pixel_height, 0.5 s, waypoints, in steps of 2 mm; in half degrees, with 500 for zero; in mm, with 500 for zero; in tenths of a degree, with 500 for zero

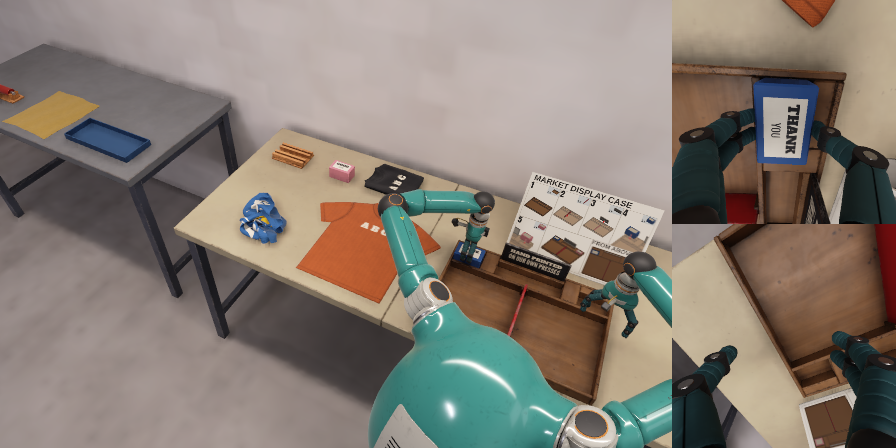R 760 1206 810, 0 100 -1, -63 1 78, 105, tips 0 -62 146, 12 60 147, -12 61 146. L 457 1305 1158, 0 100 0, 48 0 87, 55, tips 0 36 145, 12 -36 146, -12 -36 146. Base. Camera 2176, -1 71 71, 100 1 0

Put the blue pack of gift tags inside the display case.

R604318485500500500501t500500500i500500500m500500500 L468253431500500500495t500499500i500501500m500501500 B500500500
